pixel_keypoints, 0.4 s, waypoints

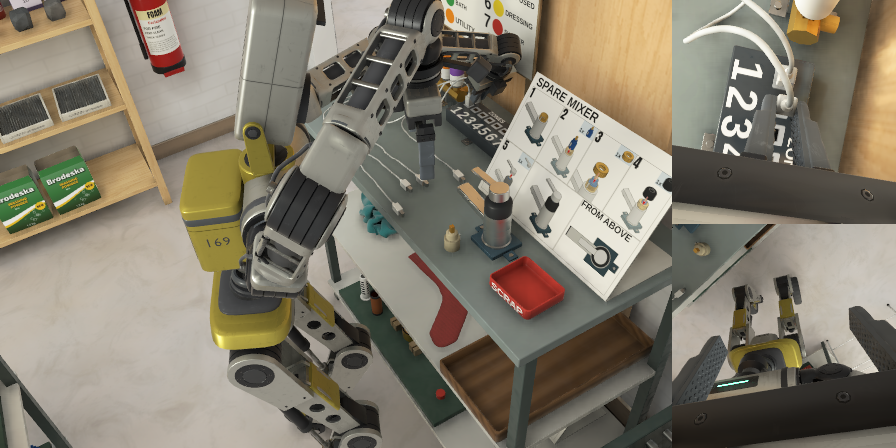R 128 -117 1015, 12 72 68, 5 68 -73, 110. L 370 -332 1748, -12 34 93, 88 -39 26, 15. Base. Camera 1085, -12 -72 -68

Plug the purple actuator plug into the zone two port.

R581281501 L655276503643311501637315503 B500500500
